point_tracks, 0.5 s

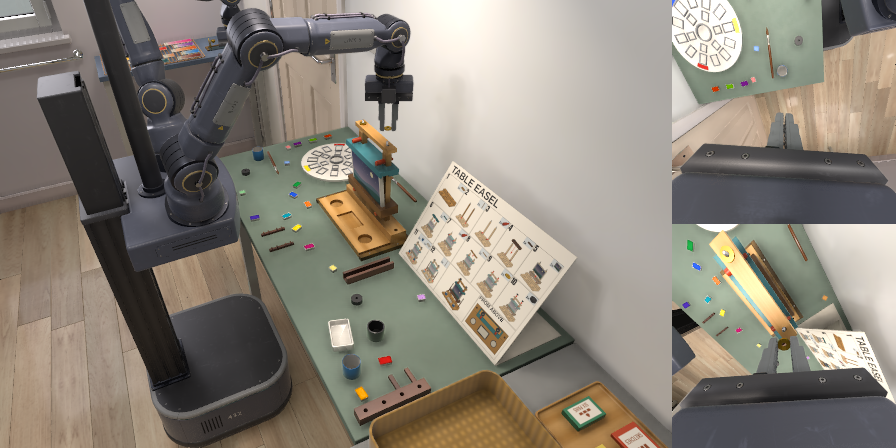R 129 -245 1235, 4 79 61, 99 3 -10, 17. L -310 -517 1624, 5 78 62, -99 14 -9, 2. Base. Camera 911, -4 -79 -62
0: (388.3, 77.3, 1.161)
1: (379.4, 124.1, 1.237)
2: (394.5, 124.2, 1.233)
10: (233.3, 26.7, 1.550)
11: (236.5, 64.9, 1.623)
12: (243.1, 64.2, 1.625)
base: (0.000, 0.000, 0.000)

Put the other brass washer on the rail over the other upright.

0: (388.1, 82.8, 1.170)
1: (380.5, 128.9, 1.245)
2: (393.1, 129.0, 1.242)
10: (233.3, 26.7, 1.549)
11: (235.8, 64.9, 1.622)
12: (243.7, 64.1, 1.625)
